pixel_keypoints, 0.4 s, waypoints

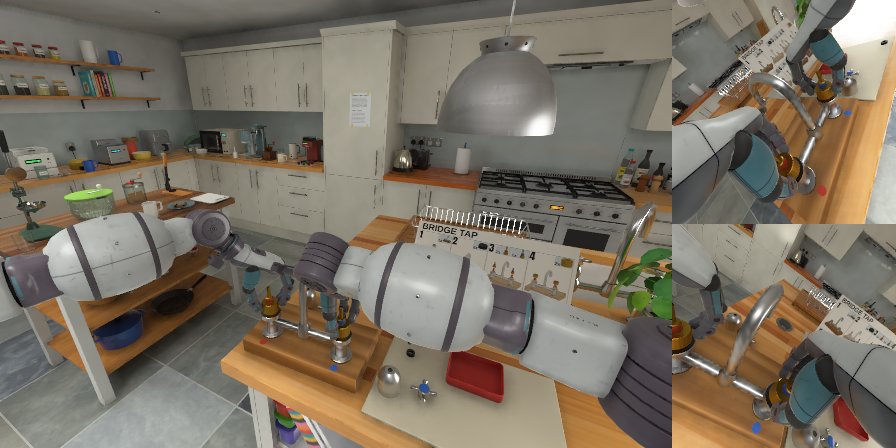R 10 229 695, 0 93 38, 44 -34 83, 43, tips 21 26 153, 30 88 155, 6 89 154. L -171 200 768, 0 93 38, -88 18 -43, 40, tips 22 -28 153, 30 -89 154, 6 -88 154. Base. Head 23 22. Camera 618, 0 -93 -38

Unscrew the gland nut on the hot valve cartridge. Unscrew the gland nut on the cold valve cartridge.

R504580497498656504508636492t500503500i500494500m501495500 L429554501424619503443611499t500498499i500502500m500506500 B499500500 E499500
